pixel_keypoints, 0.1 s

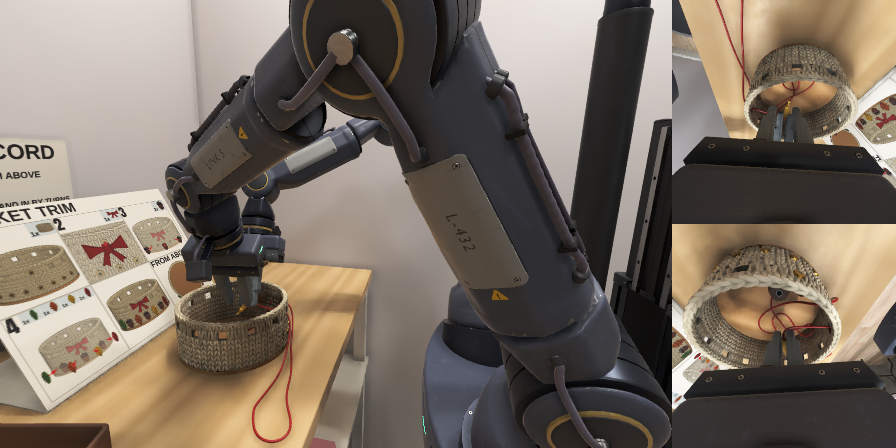R -165 142 628, -6 98 -20, 99 3 -14, 7. L -165 123 564, 3 80 59, -100 -2 8, 22. Base. Camera 347, 1 -98 -20

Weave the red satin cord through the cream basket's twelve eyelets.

R412521497405616490417615500 L419526486408611471431608495 B500500500
